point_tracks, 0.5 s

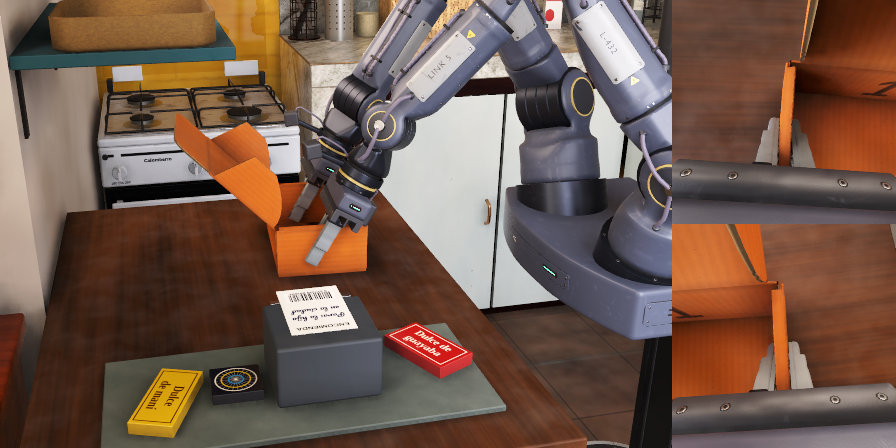R -70 -21 1456, -49 84 25, -18 -37 91, 10. L -34 46 1260, -50 83 24, -16 -36 92, 10. Base. Camera 540, -1 -93 -37
0: (328.1, 152.1, 1.426)
1: (295.9, 214.1, 1.442)
2: (293.7, 208.1, 1.469)
10: (352.1, 186.2, 1.231)
11: (311.1, 249.4, 1.273)
12: (313.7, 257.1, 1.246)
base: (0.000, 0.000, 0.000)

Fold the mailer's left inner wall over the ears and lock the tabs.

0: (338.7, 129.8, 1.415)
1: (304.7, 192.9, 1.425)
2: (301.8, 184.4, 1.465)
10: (352.6, 202.2, 1.242)
11: (310.1, 262.7, 1.288)
12: (314.2, 274.4, 1.246)
